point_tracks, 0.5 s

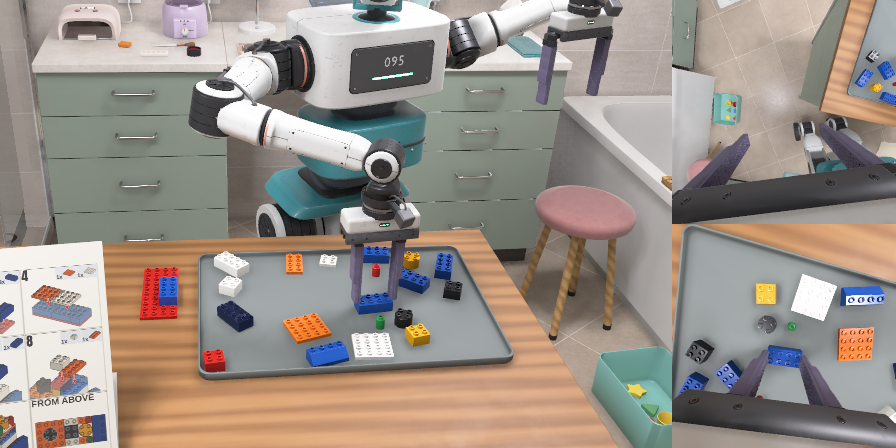R 68 123 1462, -4 88 48, -97 8 -24, 57. L 475 -268 1676, -5 88 48, -87 20 -45, 128. Base. Camera 838, 5 -88 -48
0: (378.0, 233.4, 1.405)
1: (393.6, 289.8, 1.471)
2: (352.7, 294.2, 1.453)
10: (577.9, 34.2, 1.619)
11: (539.6, 96.7, 1.643)
12: (593.1, 87.7, 1.710)
base: (0.000, 0.000, 0.000)

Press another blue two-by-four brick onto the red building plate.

0: (372.4, 214.2, 1.387)
1: (385.4, 271.8, 1.454)
2: (350.1, 276.7, 1.435)
